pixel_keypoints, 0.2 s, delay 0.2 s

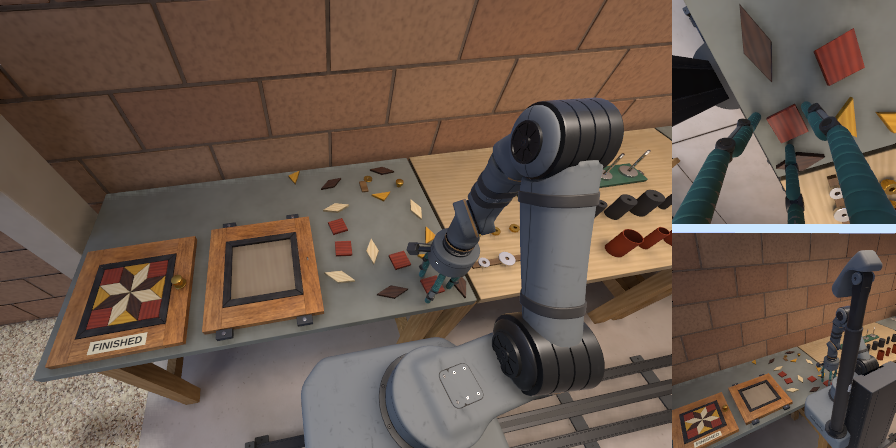R 265 168 820, -1 61 79, -53 -67 52, 73. Base. Head -10 52. Camera 768, 0 -62 -79

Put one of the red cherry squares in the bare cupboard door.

R609557500605606506586575494 B500500500 E499500
